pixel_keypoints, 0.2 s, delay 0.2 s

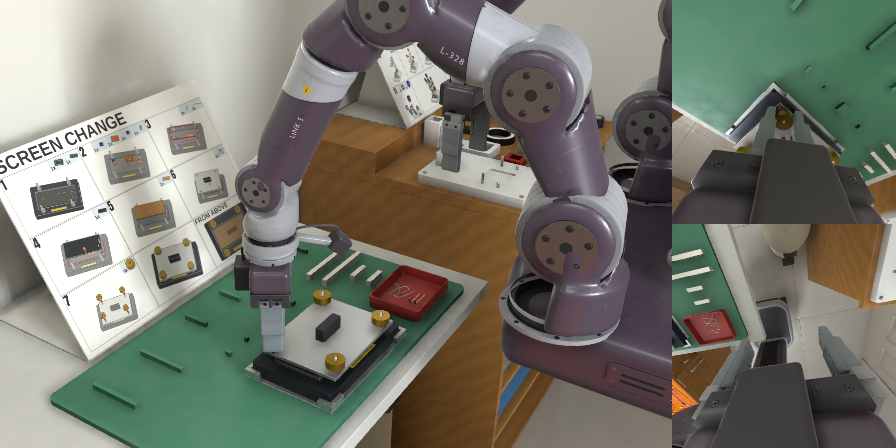R 211 -117 1306, 0 88 47, 54 -39 75, 94. L -83 146 1054, -1 88 47, -2 -47 88, 25. Base. Camera 682, 1 -88 -47

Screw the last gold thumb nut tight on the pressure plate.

R633287500 L436546500448657490427670509 B500500500
